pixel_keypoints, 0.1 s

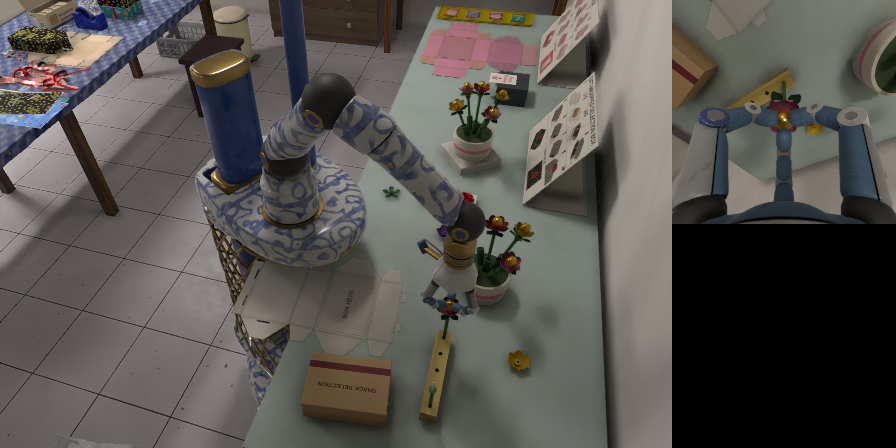R 246 175 1117, 5 71 70, 98 -16 9, 16, tips 0 -16 132, 14 7 132, -14 8 132. Base. Camera 1085, -5 -71 -70

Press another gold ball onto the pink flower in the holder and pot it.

R620551480609608482618606481t500514490i479490483m520489483 B500500500
